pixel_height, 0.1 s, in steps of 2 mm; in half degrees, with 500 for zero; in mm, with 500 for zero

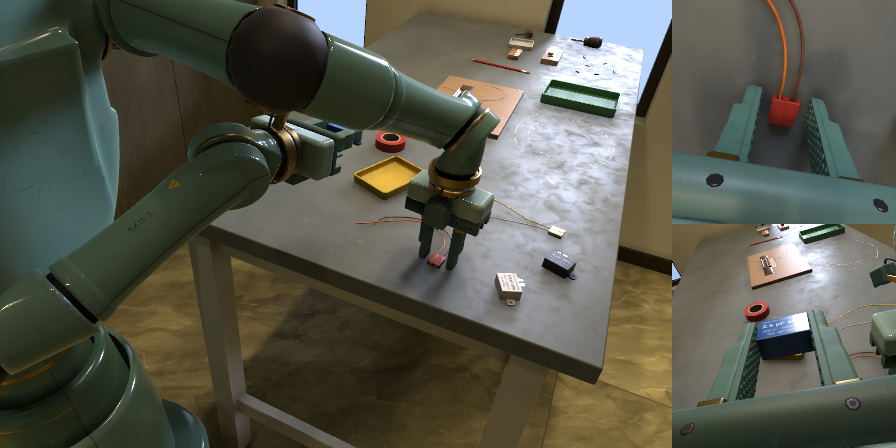R 16 326 650, 58 17 80, 81 0 -58, 37. L 171 509 612, 0 100 -1, 81 0 -58, 34. Camera 1322, 2 60 80, 100 -3 0

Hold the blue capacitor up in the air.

R339129498500500500464 L437254406500500500499
